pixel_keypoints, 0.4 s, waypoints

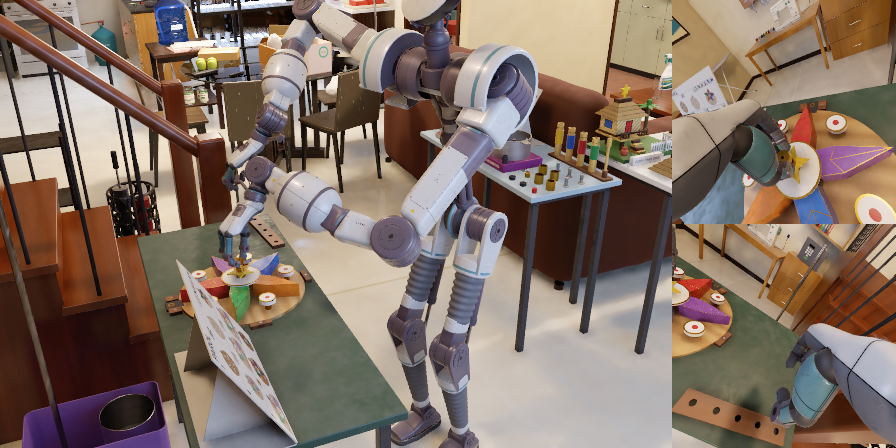R -304 -116 2234, 4 90 43, -93 19 -31, 23, tips 24 28 133, 25 89 135, 8 55 93. L -280 95 1911, 4 90 44, 57 -38 73, 19, tips 22 -39 153, 30 -77 154, 6 -79 154. Camera 1819, -3 -90 -43

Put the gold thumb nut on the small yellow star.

R405396500414445499403448501t500500500i500500500m500500499 L397493500404546498399551503t502483495i499511496m501506498
